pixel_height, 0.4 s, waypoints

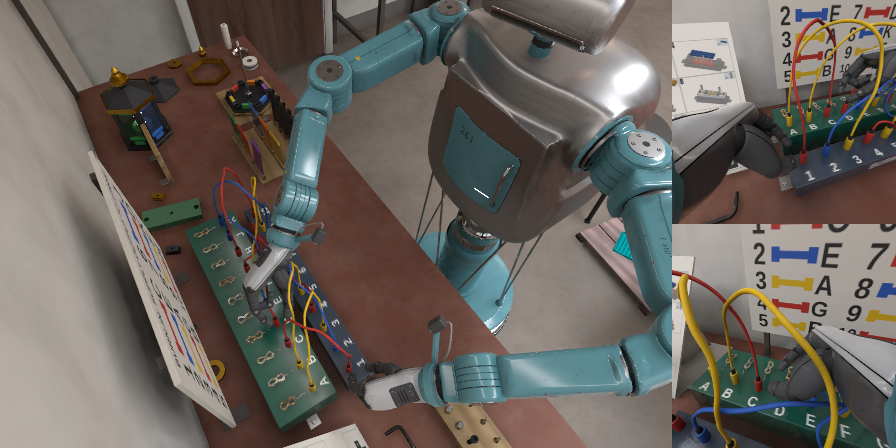R -124 771 307, 24 77 -59, -88 -8 -46, 11, tips 15 29 124, 15 65 125, 6 44 76. L 37 797 207, -38 79 48, 83 5 56, 7, tips 15 -31 124, 18 -64 126, 7 -44 66. Base. Camera 890, -1 83 56, 100 2 0

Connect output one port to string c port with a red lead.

R269278177492501531501t500500500i499499500m500500499 L380356114485499501501t500501500i497500500m499501507 B500500500
